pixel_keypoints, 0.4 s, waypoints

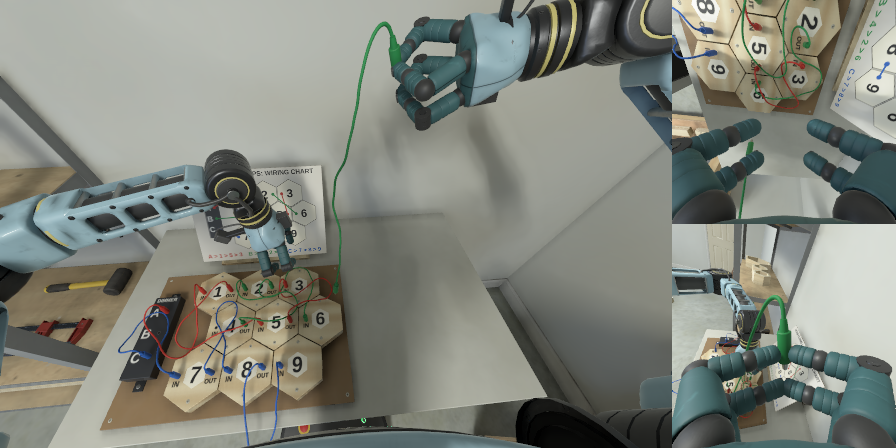R 62 -171 274, -93 4 37, 13 -91 41, 5, tips 18 -10 107, 19 11 107, -19 5 107, -19 -5 107. L -112 72 498, 20 63 75, -20 -72 66, 40, tips 19 28 112, 19 -28 112, -19 -28 112, -19 27 112. Base. Head -5 48. Camera 670, 0 -67 -74

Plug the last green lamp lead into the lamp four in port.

R667244501550299504550283497t500506496i500489492m500490492r500510492 L448490508469526508469562499t500500500i500500500m500500500r500500500 B500500500
